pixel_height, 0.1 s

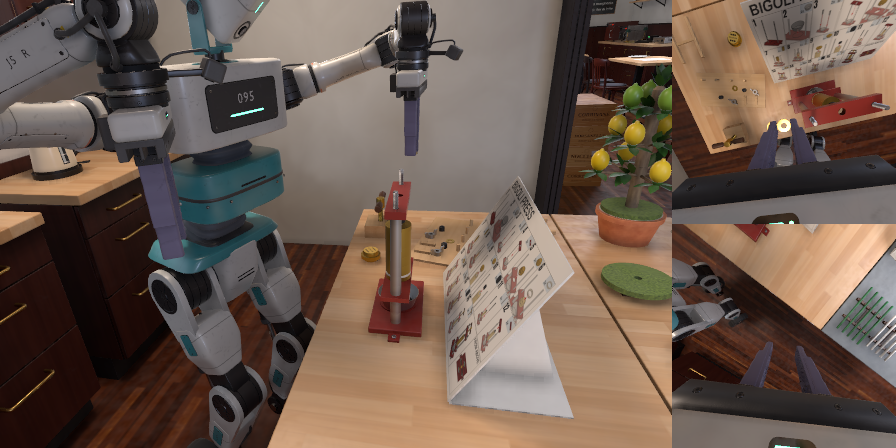R -218 221 477, 0 100 0, 27 0 -96, 42. L 155 235 922, 1 100 1, -30 1 -95, 24. Base. Camera 571, -2 41 91, 100 6 0

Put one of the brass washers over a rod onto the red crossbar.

R172239349 L403154332499506501497 B500500500
